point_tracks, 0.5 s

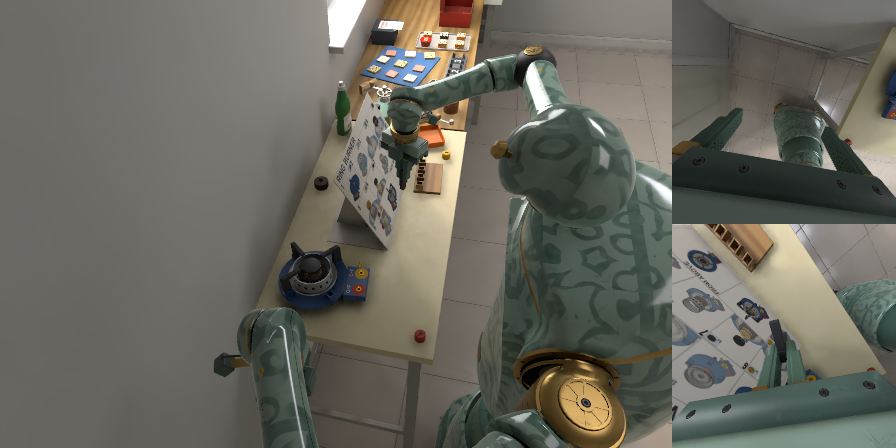R 173 -129 1332, 7 68 73, 73 46 -50, 9. L -70 292 845, 7 67 74, 25 -73 64, 110. Base. Camera 1102, -7 -67 -74
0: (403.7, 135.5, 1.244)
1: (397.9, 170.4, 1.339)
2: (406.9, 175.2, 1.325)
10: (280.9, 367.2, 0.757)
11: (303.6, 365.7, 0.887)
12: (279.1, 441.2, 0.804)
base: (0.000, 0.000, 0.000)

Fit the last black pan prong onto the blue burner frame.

0: (384.0, 160.7, 1.187)
1: (380.2, 197.3, 1.277)
2: (388.2, 198.9, 1.271)
10: (280.9, 367.5, 0.757)
11: (303.6, 365.9, 0.887)
12: (279.0, 441.5, 0.804)
